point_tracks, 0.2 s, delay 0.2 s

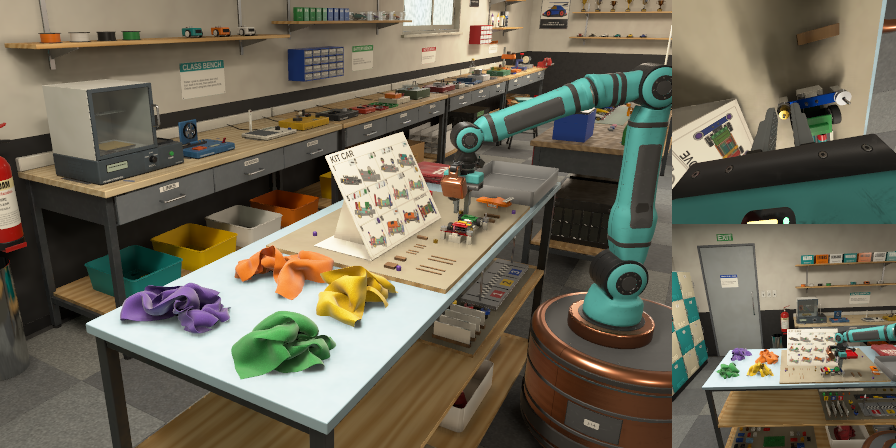R 385 -44 1784, 0 94 33, 85 17 -50, 20. Base. Camera 618, 0 -94 -33
0: (462.9, 170.7, 1.744)
1: (454.1, 207.7, 1.794)
2: (466.4, 209.8, 1.774)
base: (0.000, 0.000, 0.000)

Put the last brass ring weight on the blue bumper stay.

0: (460.2, 161.7, 1.712)
1: (451.4, 199.6, 1.763)
2: (463.7, 201.6, 1.742)
